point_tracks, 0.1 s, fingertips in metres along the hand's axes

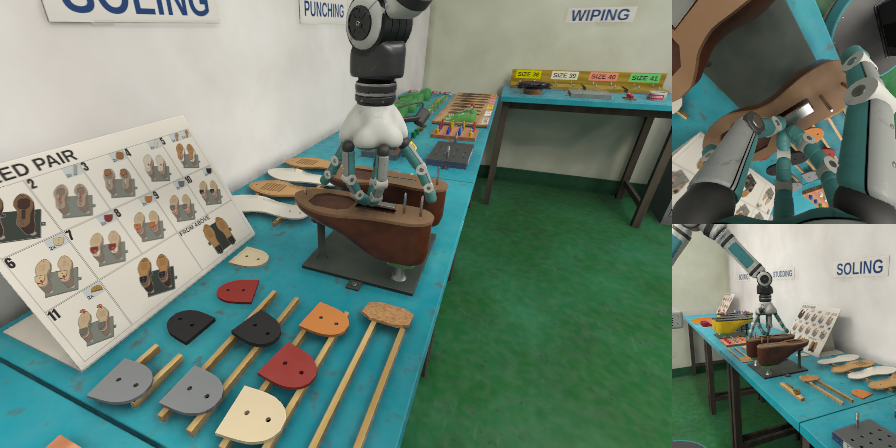R 58 -48 607, 0 88 47, -39 44 -81, 5, tips 0 -10 146, 94 -30 143, 6 9 146, -7 8 146, -97 -31 142. Base. Camera 1209, -1 -88 -48
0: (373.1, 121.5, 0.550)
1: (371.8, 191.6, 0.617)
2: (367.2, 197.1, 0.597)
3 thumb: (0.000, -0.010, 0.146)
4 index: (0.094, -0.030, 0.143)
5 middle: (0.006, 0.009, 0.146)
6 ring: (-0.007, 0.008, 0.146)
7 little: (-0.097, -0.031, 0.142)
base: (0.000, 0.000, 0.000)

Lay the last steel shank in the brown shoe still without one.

0: (375.2, 124.6, 0.552)
1: (371.3, 194.4, 0.618)
2: (367.5, 198.9, 0.601)
3 thumb: (0.000, -0.007, 0.143)
5 middle: (0.003, 0.006, 0.144)
6 ring: (-0.004, 0.006, 0.144)
7 little: (-0.102, -0.033, 0.138)
